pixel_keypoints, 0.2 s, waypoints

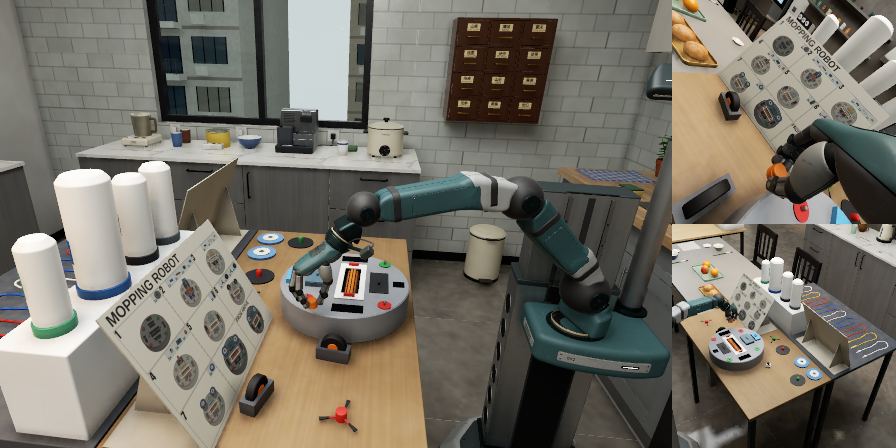R -54 170 943, -2 93 37, -99 3 -14, 16, tips 16 30 124, 25 60 126, 6 62 125. Base. Camera 1495, 2 -93 -37

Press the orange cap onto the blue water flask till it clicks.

R467520553472590549463590553t502516495i498491497m500493497 B500500500
